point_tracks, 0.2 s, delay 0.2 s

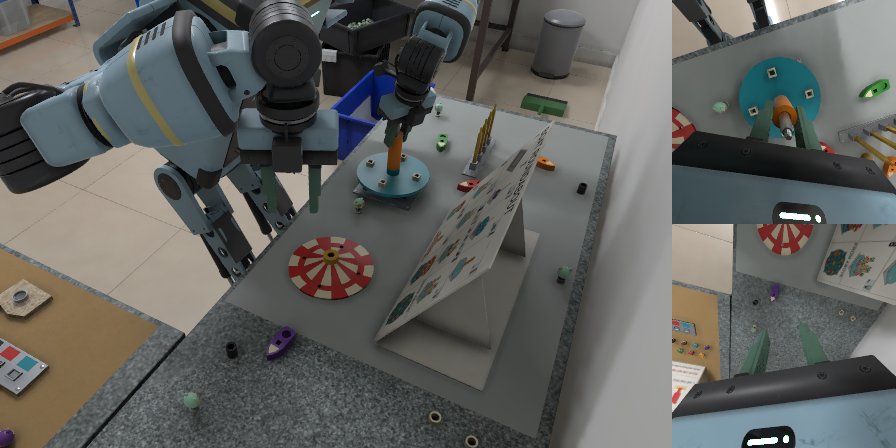R -55 -29 664, -1 74 67, 100 1 1, 42. L 132 -189 1145, -14 57 81, 85 -36 40, 29. Base. Camera 1549, 0 -75 -66
0: (287.6, 117.9, 0.583)
1: (267.9, 200.1, 0.663)
2: (316.3, 200.6, 0.664)
10: (408.5, 95.0, 1.049)
11: (403.6, 133.9, 1.155)
12: (385.9, 140.3, 1.136)
base: (0.000, 0.000, 0.000)

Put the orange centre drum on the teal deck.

0: (287.5, 118.2, 0.583)
1: (267.7, 200.3, 0.664)
2: (316.1, 200.9, 0.664)
10: (408.2, 94.9, 1.049)
11: (405.5, 132.9, 1.158)
12: (383.1, 141.0, 1.134)
